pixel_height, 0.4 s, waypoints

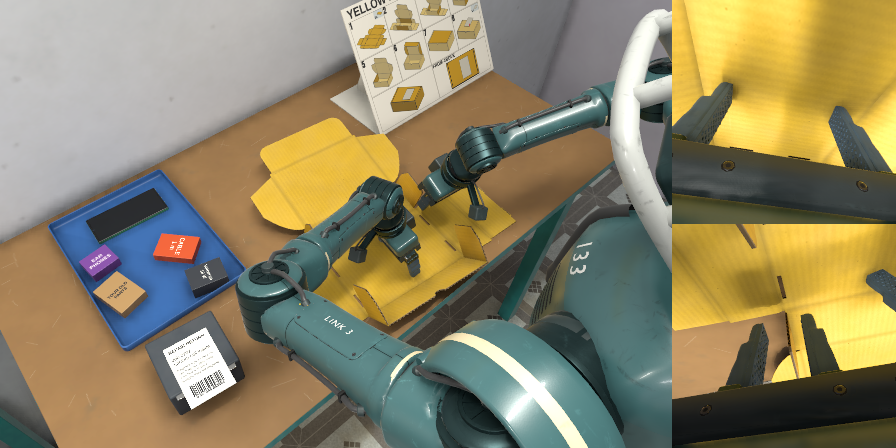R 188 807 712, -22 93 31, -82 0 -57, 32. L 119 862 620, 24 96 15, -55 0 84, 92. Base. Camera 879, 0 78 63, 100 1 0

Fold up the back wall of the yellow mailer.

R418182084485500490500 L395255006500499501501 B500500500
